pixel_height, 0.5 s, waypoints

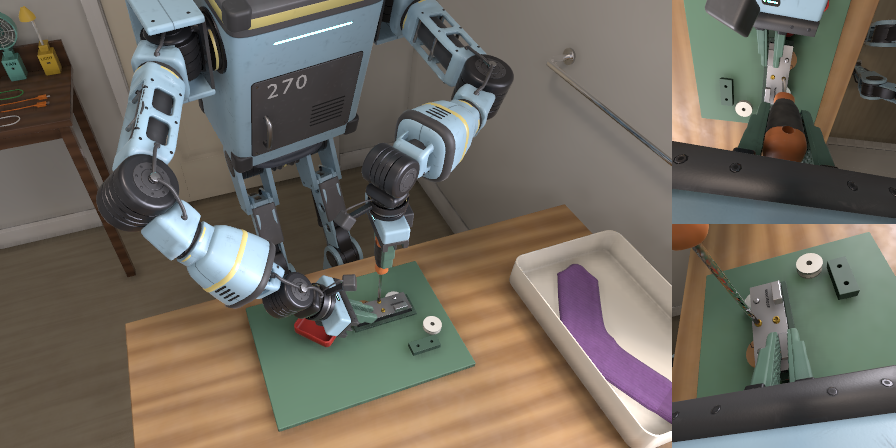R 56 896 618, 72 65 25, 33 0 -95, 10. L 82 754 655, 0 100 1, -24 -1 97, 32. Base. Camera 942, -1 72 70, 100 1 0

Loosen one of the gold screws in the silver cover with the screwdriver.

R367313046500500500490 L383254189500630502469 B500500500
